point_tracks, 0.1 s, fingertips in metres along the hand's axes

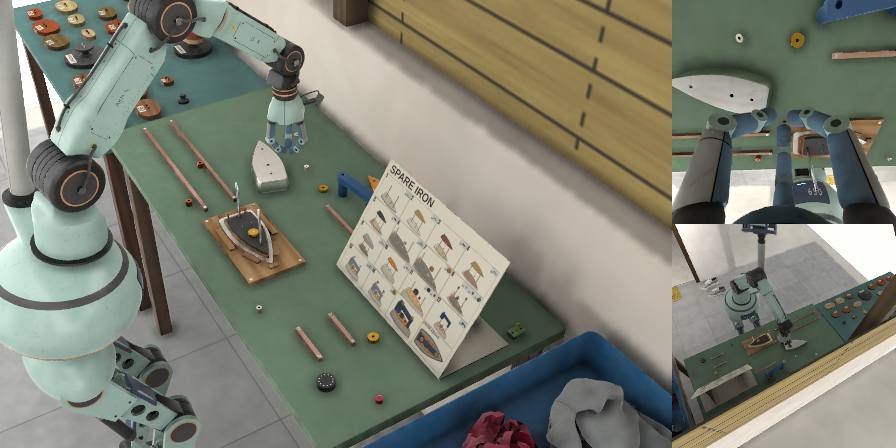R -119 -188 1977, 0 78 63, -2 63 -78, 11, tips 0 -18 144, 10 6 143, -10 5 143. Base. Camera 1246, 0 -78 -63
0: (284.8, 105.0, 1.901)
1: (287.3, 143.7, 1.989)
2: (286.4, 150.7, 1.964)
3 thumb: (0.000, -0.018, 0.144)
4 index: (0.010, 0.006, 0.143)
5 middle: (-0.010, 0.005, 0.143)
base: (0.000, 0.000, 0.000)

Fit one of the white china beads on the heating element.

0: (288.8, 102.8, 1.923)
1: (291.5, 140.4, 2.013)
2: (289.8, 148.6, 1.984)
3 thumb: (0.000, -0.021, 0.146)
4 index: (0.016, 0.009, 0.146)
5 middle: (-0.016, 0.009, 0.146)
